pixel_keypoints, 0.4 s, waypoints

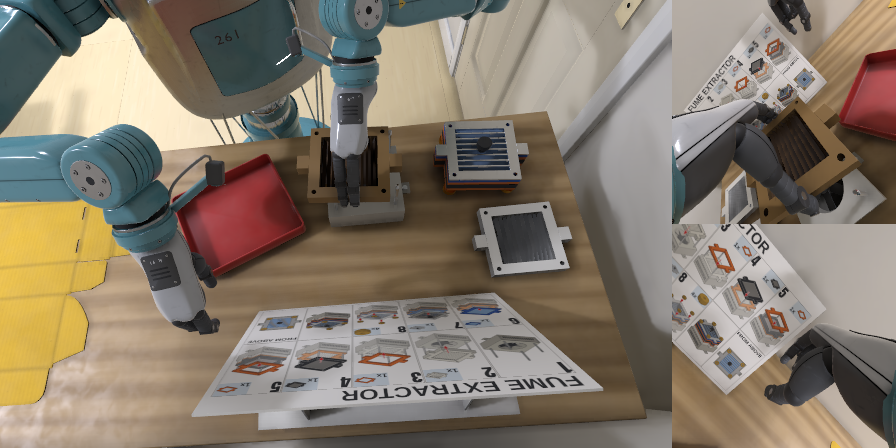R -169 106 527, 8 37 92, 20 90 -38, 26, tips 15 18 124, 15 75 125, 7 44 74. L 21 -98 628, 9 37 93, 3 -93 37, 96, tips 15 23 117, 21 -116 118, 4 -116 120. Base. Camera 705, -9 -37 -92

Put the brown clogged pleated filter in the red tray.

R332583500374593499377638502t500500500i500499500m500500500 L507340501t499483505i500518506m500509502 B506508467
